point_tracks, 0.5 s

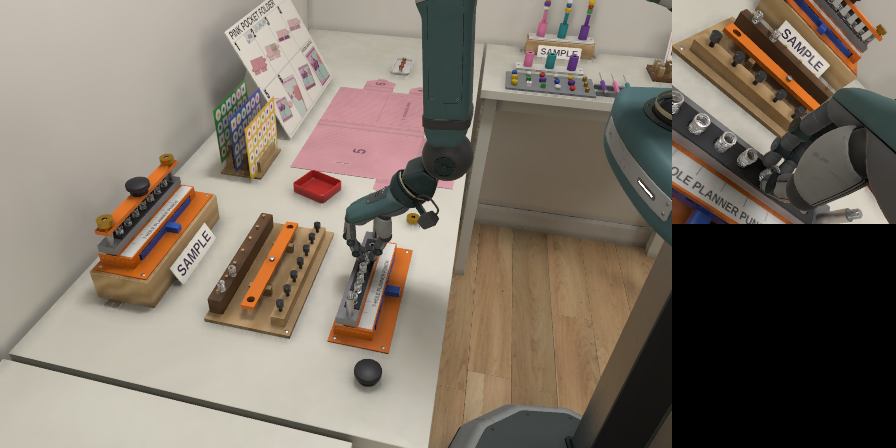R 53 51 959, 0 80 60, -95 -18 24, 4, tips 15 36 124, 24 55 126, 6 54 125. Base. Camera 1486, 0 -80 -60
0: (368.1, 195.2, 0.886)
1: (372.1, 253.5, 0.956)
2: (359.0, 250.9, 0.962)
3: (0.015, 0.036, 0.124)
4: (0.024, 0.055, 0.126)
5: (0.006, 0.054, 0.125)
base: (0.000, 0.000, 0.000)

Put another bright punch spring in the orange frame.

0: (368.6, 196.3, 0.887)
1: (374.3, 254.8, 0.957)
2: (357.9, 251.5, 0.964)
3: (0.014, 0.032, 0.125)
4: (0.024, 0.059, 0.126)
5: (0.006, 0.058, 0.125)
